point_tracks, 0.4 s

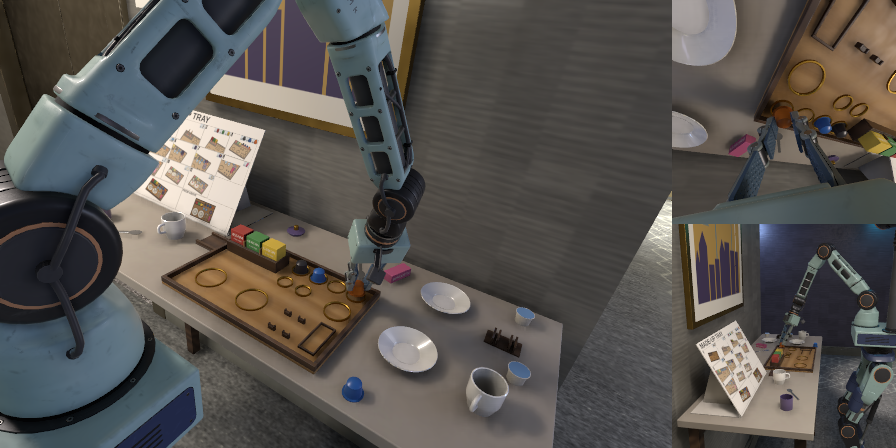R 50 122 785, -17 59 79, -98 -1 -20, 26. Base. Camera 521, 10 -88 -46
0: (372.5, 250.0, 0.691)
1: (368.9, 280.0, 0.790)
2: (348.1, 280.5, 0.781)
base: (0.000, 0.000, 0.000)

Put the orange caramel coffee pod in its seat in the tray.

0: (372.2, 253.0, 0.696)
1: (367.3, 282.4, 0.795)
2: (348.4, 283.2, 0.786)
